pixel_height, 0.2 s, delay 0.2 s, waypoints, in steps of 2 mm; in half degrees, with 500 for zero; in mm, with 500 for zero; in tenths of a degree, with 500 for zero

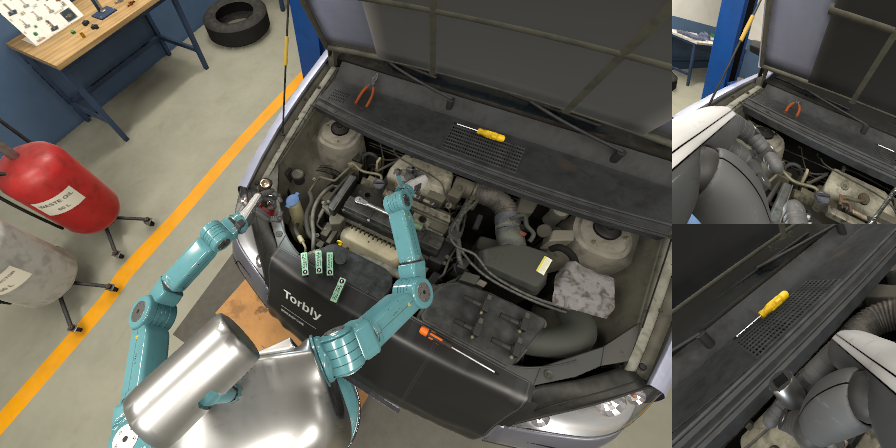R 208 939 727, -17 38 91, 98 19 10, 0, tips 8 51 119, 19 41 120, 6 45 62. L -221 839 522, 88 46 14, 12 7 -99, 18, tips 18 -24 107, 17 -70 108, 7 -43 74. Base. Camera 2006, -6 88 48, 100 7 0

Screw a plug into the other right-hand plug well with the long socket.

R408170529500500499501t506501500i499504502m500500502 L283206584500500500500t500500500i500500500m500499499 B500500501
